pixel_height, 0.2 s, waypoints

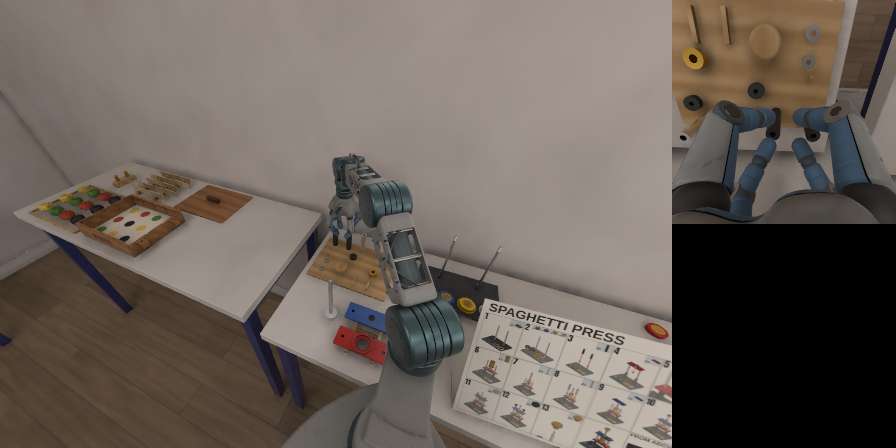R 29 640 727, 0 100 -1, -41 1 91, 36, tips 0 -27 157, 27 0 157, 0 27 158, -27 0 157. Base. Camera 762, 0 64 77, 100 0 0

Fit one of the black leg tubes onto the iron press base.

R344229116501502500501t500500501i500500500m500500500r500500500 B500500500
